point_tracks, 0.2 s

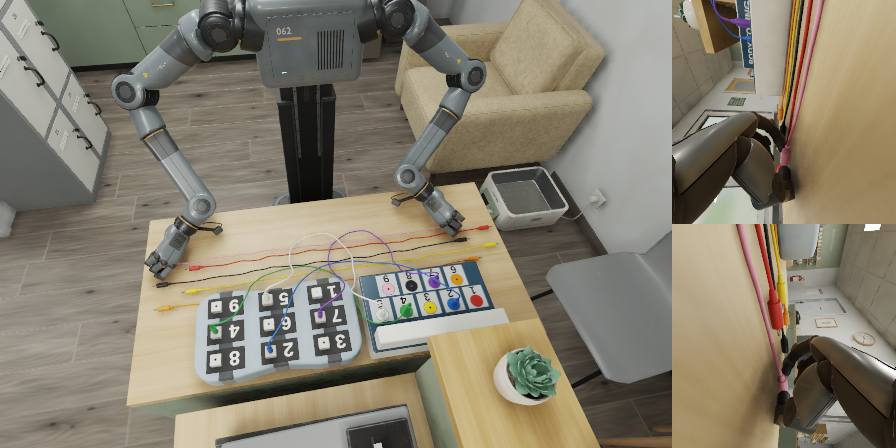R -509 120 1024, -78 46 42, 2 70 -72, 10, tips 16 28 107, 26 65 109, 6 44 75, -13 40 67. L 372 0 1129, 75 31 58, -26 -67 70, 9, tips 17 -29 107, 26 -65 109, 6 -44 75, -13 -40 67. Base. Camera 945, 3 -54 -84
0: (180.4, 247.0, 0.973)
1: (156.7, 261.4, 1.034)
2: (153.2, 269.5, 1.013)
3: (0.016, 0.028, 0.107)
4: (0.026, 0.065, 0.109)
5: (0.006, 0.044, 0.075)
6: (-0.013, 0.040, 0.067)
10: (431.3, 210.0, 1.059)
11: (451.9, 219.8, 1.139)
12: (456.5, 226.0, 1.119)
13: (0.017, -0.029, 0.107)
14: (0.026, -0.065, 0.109)
15: (0.006, -0.044, 0.075)
16: (-0.013, -0.040, 0.067)
base: (0.000, 0.000, 0.000)

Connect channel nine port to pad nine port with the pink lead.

0: (180.7, 247.3, 0.975)
1: (157.1, 261.6, 1.037)
2: (153.6, 269.8, 1.015)
3: (0.018, 0.028, 0.107)
5: (0.006, 0.044, 0.074)
10: (430.9, 210.2, 1.062)
11: (451.5, 219.9, 1.142)
12: (456.1, 226.3, 1.122)
13: (0.018, -0.028, 0.107)
15: (0.006, -0.044, 0.074)
